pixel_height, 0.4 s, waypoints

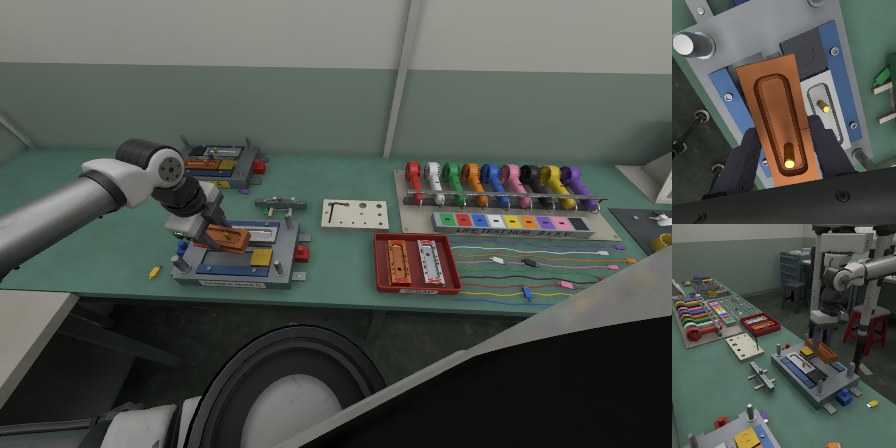R -269 455 326, 3 99 14, 20 -14 97, 46. Base. Head -22 52. Camera 585, 0 79 62, 100 0 0

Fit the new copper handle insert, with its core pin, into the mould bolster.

R219246093511483494490 B500500500
